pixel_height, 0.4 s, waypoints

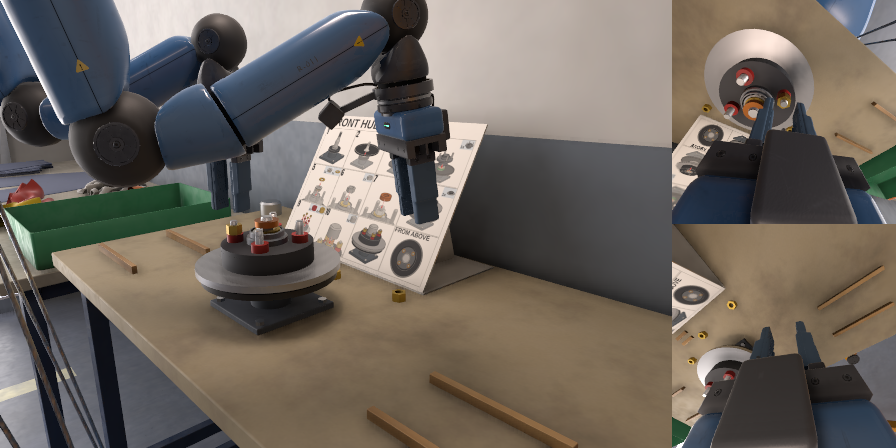R 98 155 632, 15 99 4, 27 0 -96, 34. L -160 170 760, -1 100 0, -87 -1 49, 30. Base. Camera 341, -1 26 96, 100 2 0

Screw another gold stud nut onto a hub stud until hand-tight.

R417207187 L230201171500500500500 B493490500
